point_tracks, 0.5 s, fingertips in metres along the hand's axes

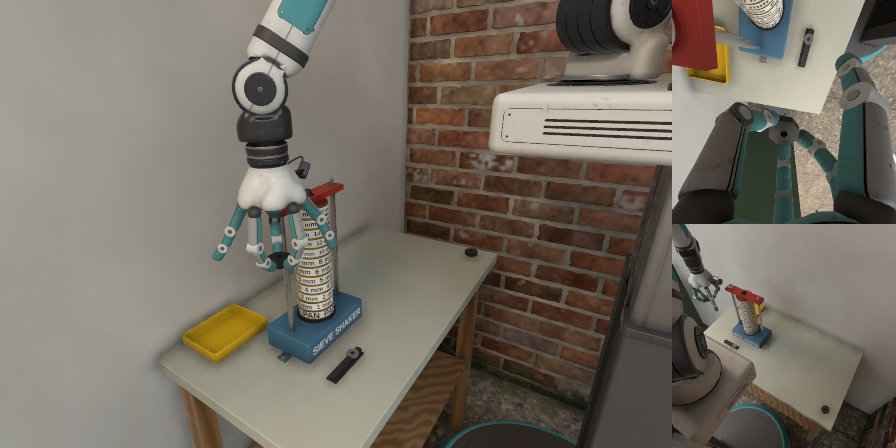R -91 52 596, 4 93 37, 19 35 -92, 30, tips 0 -23 146, 90 -29 145, 14 19 146, -14 18 146, -96 -32 143. Base. Camera 543, -4 -93 -37
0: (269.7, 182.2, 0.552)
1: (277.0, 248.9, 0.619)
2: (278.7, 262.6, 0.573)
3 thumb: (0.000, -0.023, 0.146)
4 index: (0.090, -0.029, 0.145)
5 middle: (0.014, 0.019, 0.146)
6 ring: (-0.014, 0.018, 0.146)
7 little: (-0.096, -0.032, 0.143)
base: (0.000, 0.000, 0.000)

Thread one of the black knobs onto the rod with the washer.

0: (264.1, 123.4, 0.572)
1: (267.9, 196.0, 0.630)
2: (277.0, 201.1, 0.602)
3 thumb: (0.000, -0.010, 0.140)
4 index: (0.090, -0.030, 0.145)
5 middle: (0.006, 0.010, 0.141)
6 ring: (-0.006, 0.008, 0.140)
7 little: (-0.099, -0.032, 0.141)
